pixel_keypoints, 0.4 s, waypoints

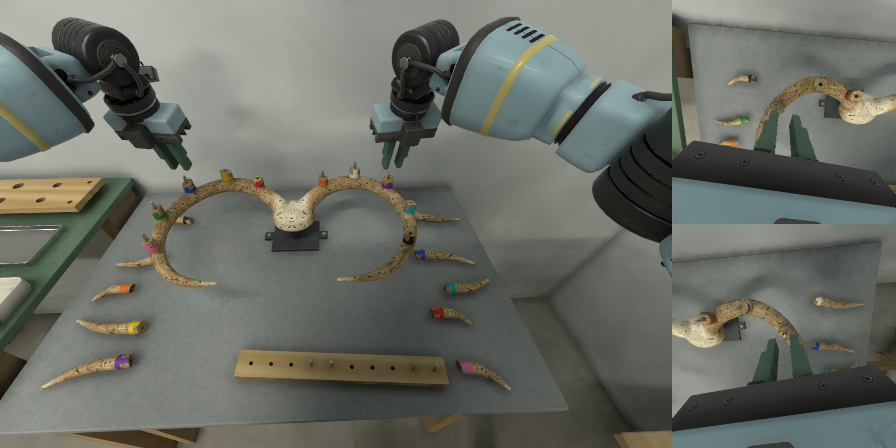R 117 -129 559, -5 54 84, 98 -14 14, 17. L -316 -124 543, 3 52 85, 99 9 -9, 17. Base. Head 0 46. Camera 536, 0 -70 -72

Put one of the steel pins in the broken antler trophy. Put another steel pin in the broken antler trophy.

R586364319557453347578450344 L334390386379461414360459412
